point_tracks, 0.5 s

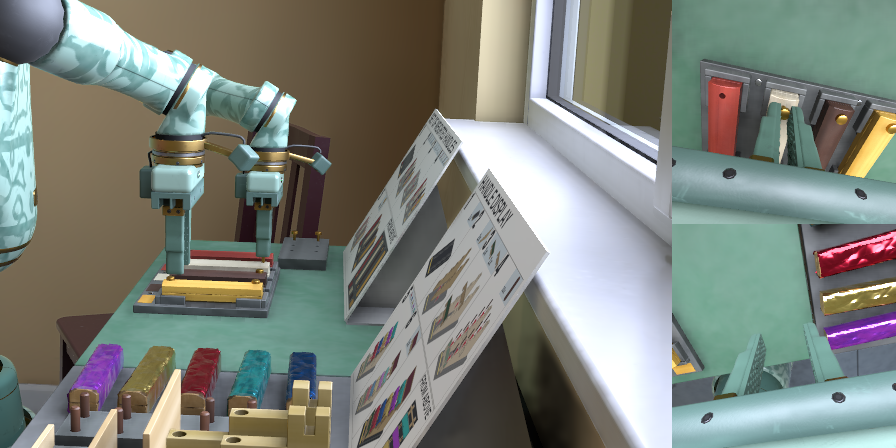R -193 43 1374, -3 98 21, -2 21 -98, 39. L -111 37 1718, -4 99 16, -2 16 -99, 9. Camera 460, 4 -98 -21
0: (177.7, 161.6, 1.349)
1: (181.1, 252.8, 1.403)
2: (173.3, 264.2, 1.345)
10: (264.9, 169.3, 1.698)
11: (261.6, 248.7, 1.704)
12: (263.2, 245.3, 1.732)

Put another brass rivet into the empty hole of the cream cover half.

10: (264.9, 176.2, 1.701)
11: (261.9, 255.0, 1.710)
12: (263.0, 252.5, 1.730)
